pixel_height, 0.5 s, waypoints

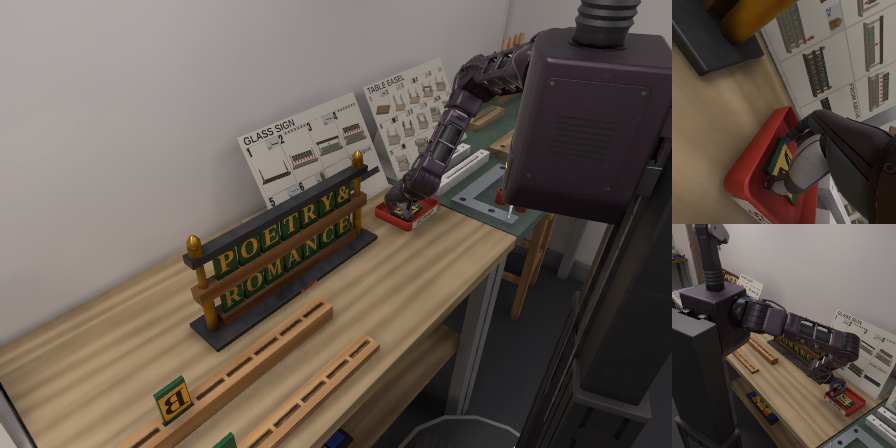R 167 713 1055, 27 92 30, -74 -1 67, 31, tips 11 9 104, 12 67 105, 5 38 53, -9 36 47, -18 35 43. Base. Camera 729, -1 58 82, 100 1 0

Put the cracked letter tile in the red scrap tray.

R399212016500500500514t501492500i501511500m500499506r500499504l500498504 B500500500
